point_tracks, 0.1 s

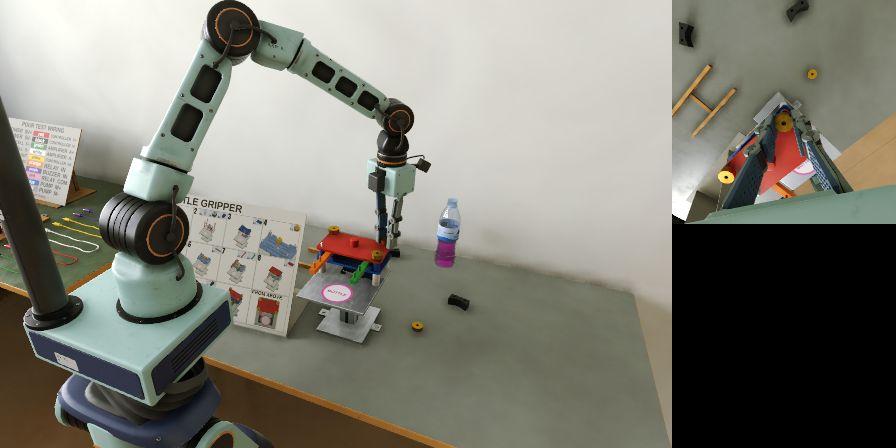R 119 29 1052, 0 89 46, 58 38 -72, 24. Base. Camera 743, 0 -89 -46
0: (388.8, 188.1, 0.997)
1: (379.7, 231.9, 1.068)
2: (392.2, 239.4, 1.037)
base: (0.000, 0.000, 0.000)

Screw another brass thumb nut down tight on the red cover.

0: (389.1, 188.4, 0.998)
1: (376.6, 232.0, 1.070)
2: (395.8, 239.7, 1.037)
